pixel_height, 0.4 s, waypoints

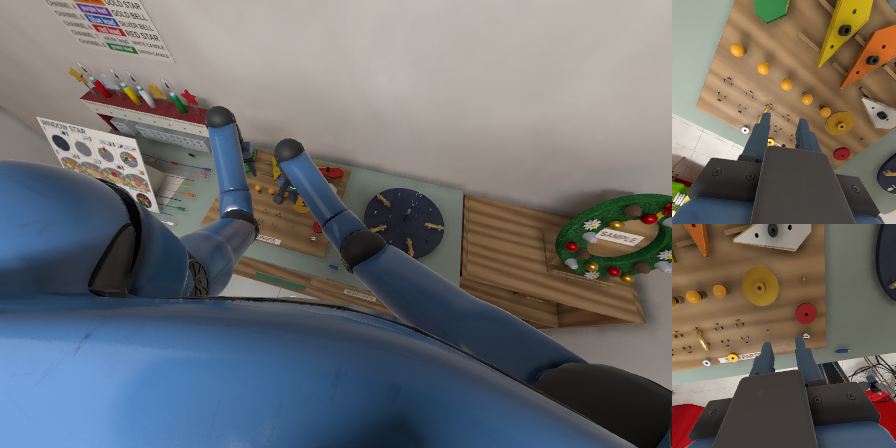R -120 677 432, 0 100 0, 96 0 -27, 32. L -323 678 554, -1 100 0, 99 1 15, 38. Base. Camera 851, 0 89 45, 100 0 0

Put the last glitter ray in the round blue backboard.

R300200173500501500500 L246171173500499499500 B494592498
